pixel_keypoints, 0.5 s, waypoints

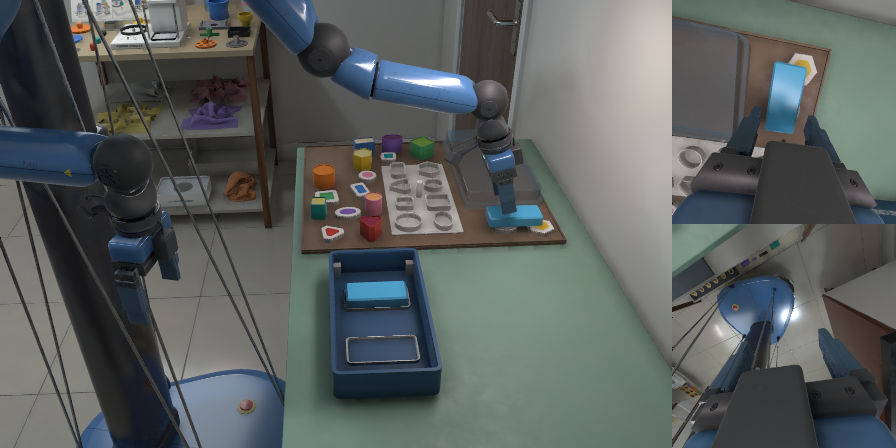R -272 105 977, 3 83 56, -23 55 -80, 94. L 346 -54 1335, 28 79 54, 1 56 -83, 63. Base. Camera 793, -3 -83 -56

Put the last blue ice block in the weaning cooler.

R304504500 L659408514672497514663464513 B500500500
